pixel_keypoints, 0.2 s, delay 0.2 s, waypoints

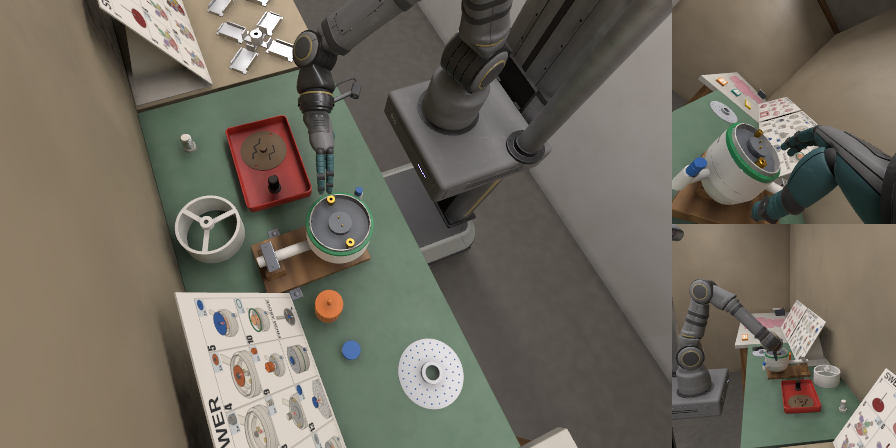R -22 -93 732, -1 76 65, 5 65 -76, 71, tips 13 -1 105, 20 82 105, 5 83 105. Base. Camera 804, 5 -38 -92

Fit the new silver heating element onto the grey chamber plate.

R425309510438377507427405550t500512500i500482500m500481500 B499500500
